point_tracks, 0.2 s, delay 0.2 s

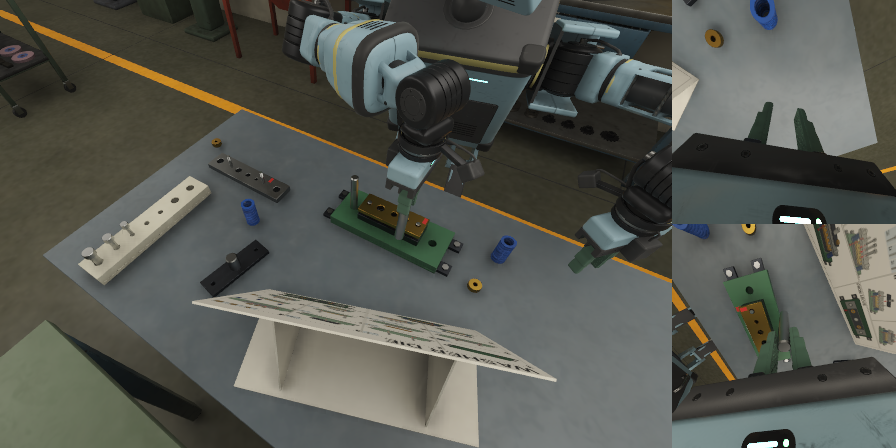R 126 -37 595, 1 61 79, -55 66 -50, 17. L 442 68 592, 1 61 79, 97 -21 15, 31. Base. Camera 650, -2 -61 -79
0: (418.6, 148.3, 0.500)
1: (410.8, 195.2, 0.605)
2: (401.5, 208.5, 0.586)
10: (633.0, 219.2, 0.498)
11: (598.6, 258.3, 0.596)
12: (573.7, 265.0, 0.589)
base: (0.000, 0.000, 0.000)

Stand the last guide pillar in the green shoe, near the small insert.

0: (460.4, 151.2, 0.540)
1: (444.7, 197.5, 0.640)
2: (440.5, 204.3, 0.630)
10: (633.0, 219.0, 0.498)
11: (598.6, 258.2, 0.596)
12: (573.7, 264.9, 0.589)
